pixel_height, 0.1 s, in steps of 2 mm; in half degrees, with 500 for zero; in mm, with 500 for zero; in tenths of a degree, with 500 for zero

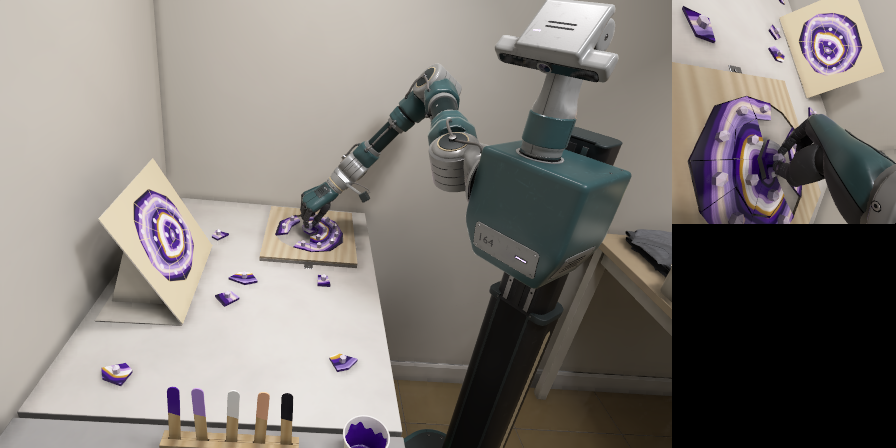R -10 665 1243, -18 95 25, -81 0 -58, 1, tips 15 35 124, 16 58 125, 7 44 66, -10 42 58, -22 41 53. Base. Camera 1512, 5 47 88, 99 -10 0

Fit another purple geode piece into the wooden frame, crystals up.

R309224422502502501499t501506499i501494498m500500500r500500500l500500500 B500500500
